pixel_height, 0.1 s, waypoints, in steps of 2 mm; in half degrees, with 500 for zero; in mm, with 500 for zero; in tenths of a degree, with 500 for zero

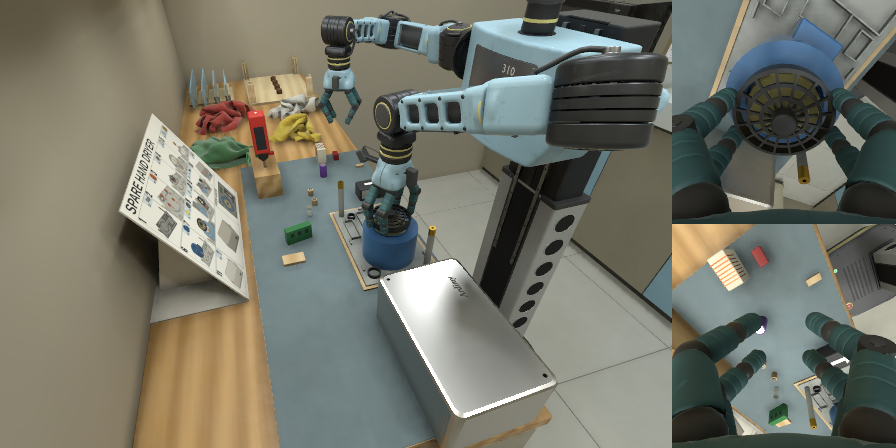R 1 398 1006, 1 100 0, 97 -1 -25, 34, tips 19 -25 130, 19 25 131, -19 25 131, -19 -25 131. L 101 455 606, 0 100 0, 70 0 71, 72, tips 19 44 131, 19 -44 131, -19 -44 131, -19 44 131. Base. Camera 1440, -2 62 79, 100 3 0

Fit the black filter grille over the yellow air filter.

R340116521498500500499t500500500i500500500m500499500r500500500 L390215492500500500486t499490500i500518499m500517499r500482499 B500499500
